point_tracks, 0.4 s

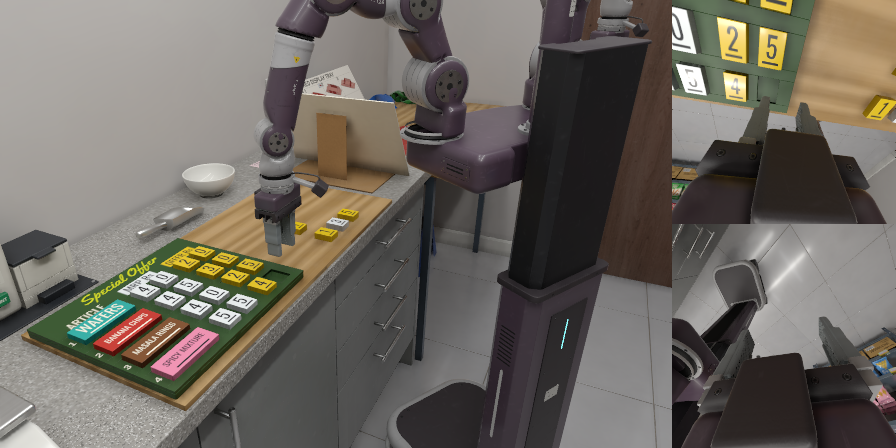R 703 -384 1363, 2 89 45, 85 -25 46, 94. L -111 41 1041, 2 90 44, 45 -40 80, 40. Base. Camera 1493, -2 -90 -44
0: (609.7, 30.5, 1.309)
1: (586.3, 81.0, 1.336)
2: (612.5, 76.0, 1.389)
10: (276.6, 188.5, 0.988)
11: (288.3, 237.1, 1.065)
12: (272.5, 249.8, 1.017)
base: (0.000, 0.000, 0.000)

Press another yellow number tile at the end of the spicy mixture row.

0: (609.8, 30.5, 1.310)
1: (586.3, 81.0, 1.337)
2: (612.5, 76.1, 1.390)
10: (307.1, 168.3, 1.080)
11: (316.0, 214.1, 1.158)
12: (302.8, 225.0, 1.110)
